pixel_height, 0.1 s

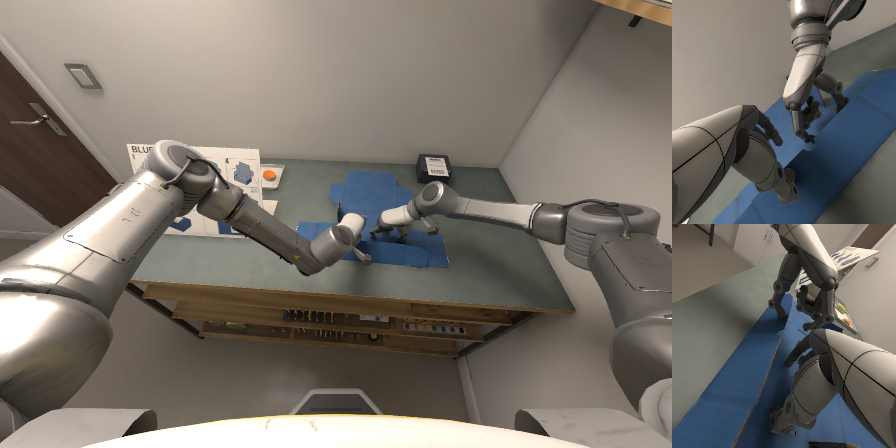R 173 686 498, 0 100 0, -98 0 20, 42, tips 13 11 130, 16 92 131, 7 47 80, -11 44 71. L 69 647 479, 11 96 27, -37 29 -88, 23, tips 15 -25 124, 17 -81 123, 7 -47 80, -11 -44 71. Base. Head 0 50. Camera 701, 0 77 64, 100 0 0

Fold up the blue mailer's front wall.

R385242000500499499498t500501500i501499502m500500500r500499499 L358241065501519499497t500498500i500500500m500500500r500500499 B500500500
